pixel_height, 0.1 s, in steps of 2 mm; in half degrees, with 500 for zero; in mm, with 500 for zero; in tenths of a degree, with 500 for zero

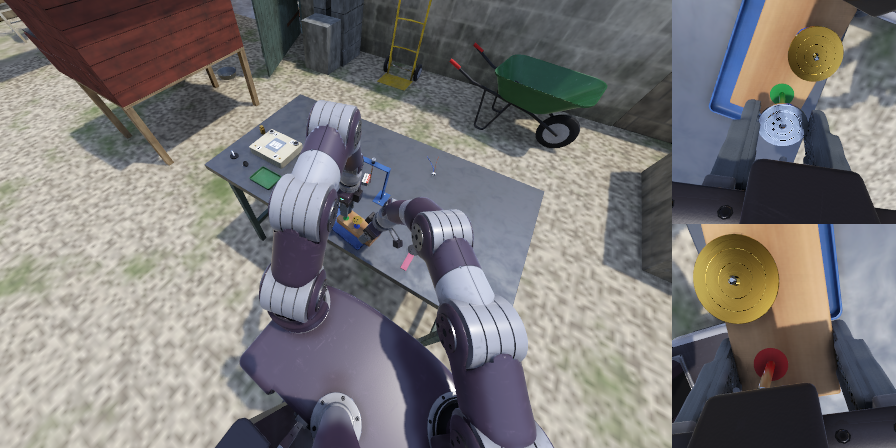R 124 791 458, -22 95 21, 69 0 73, 70. L 42 723 523, -1 100 -3, -49 -3 -87, 37. Base. Camera 1727, 0 85 53, 100 0 0

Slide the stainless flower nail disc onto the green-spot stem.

R368232468500500500490 L346208502500500500494 B500500500
